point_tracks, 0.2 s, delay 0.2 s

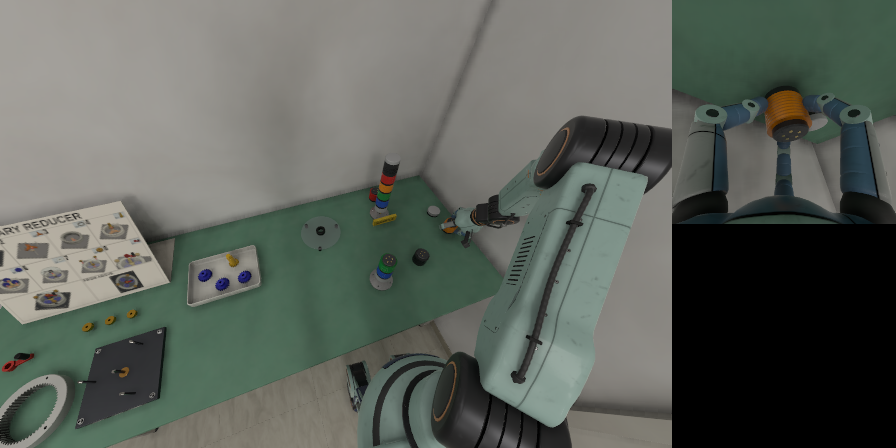R 452 6 878, -8 18 98, -64 -76 9, 45, tips 0 -29 145, 28 16 146, -27 15 145. Base. Camera 748, 0 -59 -81
0: (471.1, 218.3, 0.760)
1: (456.2, 230.9, 0.875)
2: (444.7, 218.3, 0.881)
3: (0.000, -0.029, 0.145)
4: (0.028, 0.016, 0.146)
5: (-0.027, 0.015, 0.145)
base: (0.000, 0.000, 0.000)

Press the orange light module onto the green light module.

0: (470.0, 210.7, 0.718)
1: (455.1, 226.7, 0.829)
2: (446.1, 215.7, 0.839)
3: (0.000, -0.007, 0.136)
4: (-0.003, -0.001, 0.130)
5: (0.003, 0.000, 0.130)
